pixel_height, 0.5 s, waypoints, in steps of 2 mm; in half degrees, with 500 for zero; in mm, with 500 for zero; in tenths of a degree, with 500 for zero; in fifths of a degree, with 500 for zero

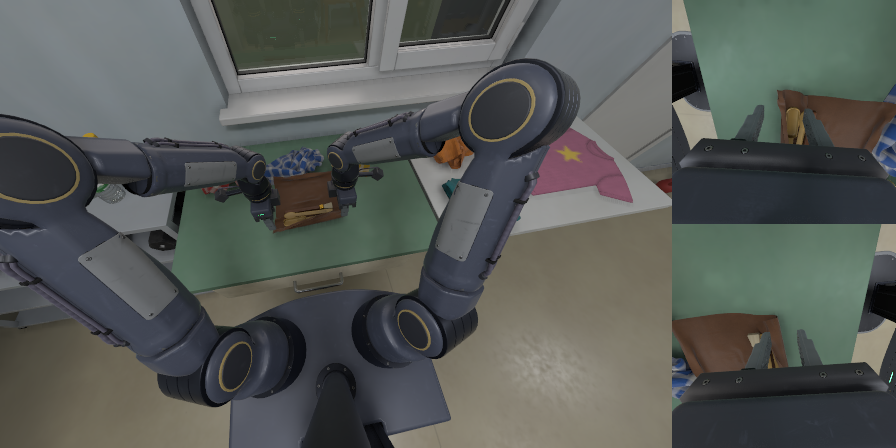R 22 584 394, -1 100 0, 17 0 -98, 36. L -196 584 355, 1 100 0, -17 0 98, 54. Base. Head -10 60. Camera 1432, 0 87 50, 100 0 0

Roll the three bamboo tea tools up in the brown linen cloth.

R327201417500500499556 L281209417499500501543 B500500500
